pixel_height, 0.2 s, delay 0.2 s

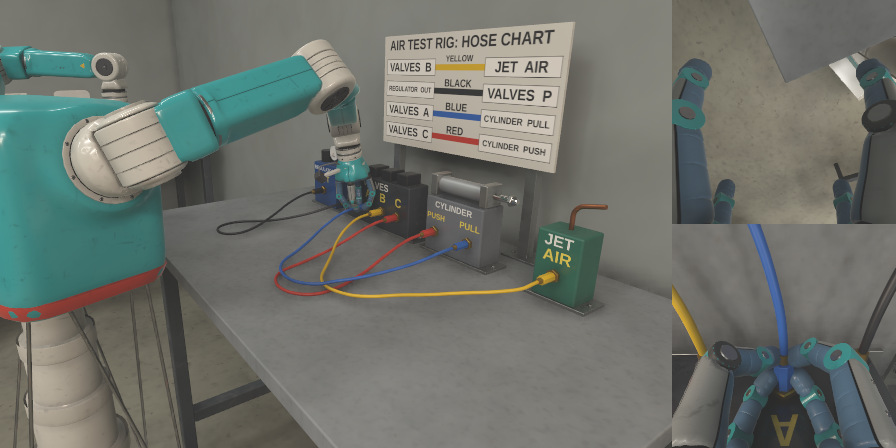R 50 331 1140, 16 98 11, 20 -14 97, 13, tips 0 -12 120, 12 0 120, 0 15 122, -15 0 122. L -559 214 1265, 0 100 0, 81 0 -58, 126, tips 0 73 123, 73 0 123, 0 -73 123, -73 0 123. Base. Camera 385, 0 31 95, 100 1 0

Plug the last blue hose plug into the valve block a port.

R358205055502500498487t500529475i462500460m500457455r543500455 L123152171500500500500 B500500500
